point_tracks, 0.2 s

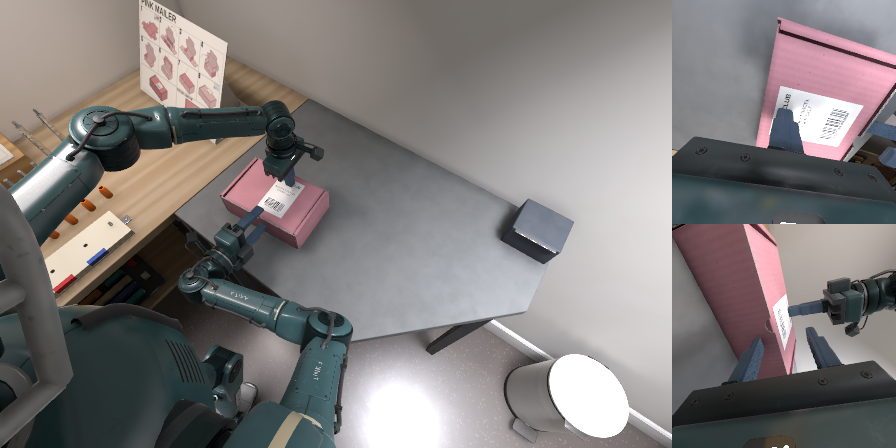R -189 -9 796, 50 -66 56, 7 -61 -79, 60. L -122 -113 853, 0 50 87, -49 76 -43, 0. Base. Camera 1594, 0 -50 -87
0: (224.8, 254.2, 0.729)
1: (260.1, 228.9, 0.827)
2: (256.3, 208.7, 0.764)
10: (282.4, 148.7, 0.749)
11: (286.9, 183.1, 0.849)
12: (291.1, 177.7, 0.857)
base: (0.000, 0.000, 0.000)

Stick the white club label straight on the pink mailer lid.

0: (224.8, 253.8, 0.728)
1: (260.0, 228.7, 0.827)
2: (256.4, 208.4, 0.765)
10: (282.3, 148.9, 0.751)
11: (286.8, 183.1, 0.851)
12: (290.9, 177.8, 0.860)
